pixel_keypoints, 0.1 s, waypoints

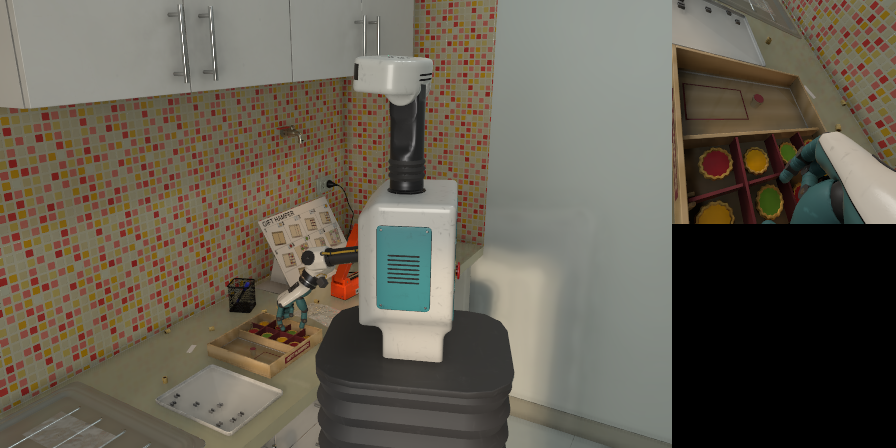R -136 311 1786, 2 96 29, -98 8 -19, 27, tips 15 17 124, 15 74 126, 6 43 68, -10 42 60, -22 40 54. Base. Camera 860, -2 -96 -29

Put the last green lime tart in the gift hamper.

R453580494464632495445636494t497496500i500500500m500500502r500500500l500500500 B500500499
